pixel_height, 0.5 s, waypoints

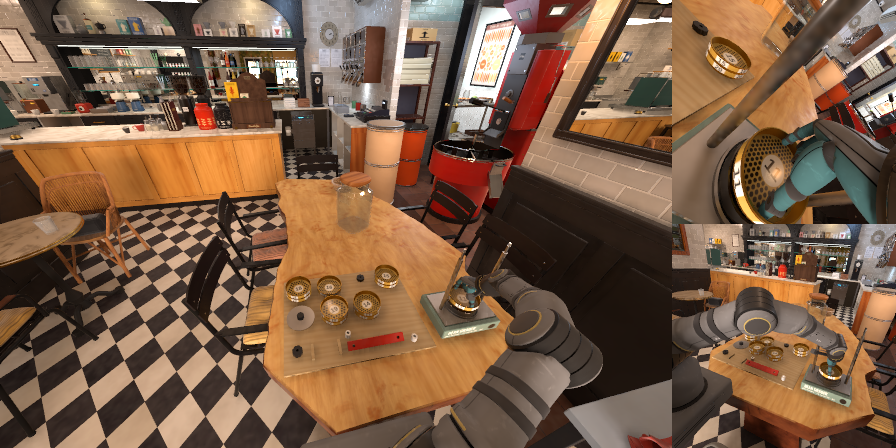R 456 677 541, 3 100 1, -5 -1 100, 51, tips 4 -4 104, 17 82 106, 5 37 63. Base. Camera 788, 0 56 83, 100 0 0

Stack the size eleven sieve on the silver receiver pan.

R461297100500500500526t498481492i501518493m500500500 B500500500
